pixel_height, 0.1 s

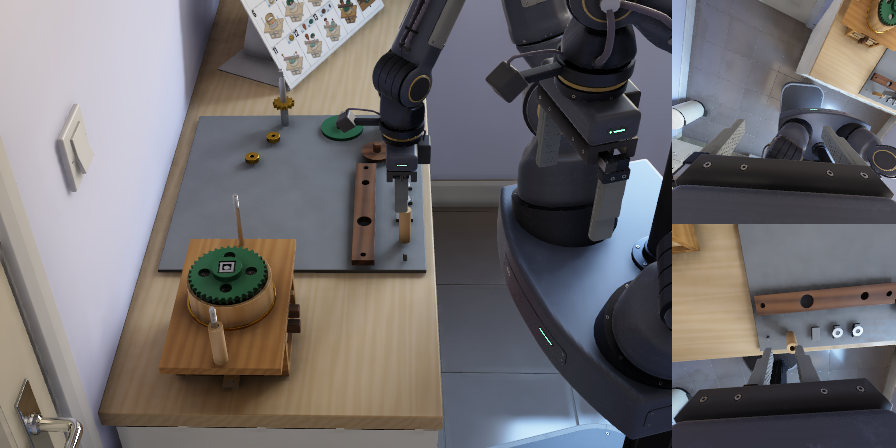R 70 957 1187, 0 100 -1, 5 1 100, 31. L 211 577 720, 0 100 0, -25 0 97, 110. Base. Camera 1070, -2 65 76, 100 4 0

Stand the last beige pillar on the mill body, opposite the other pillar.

R405194106501500500500 L572188493500500500500 B500500500
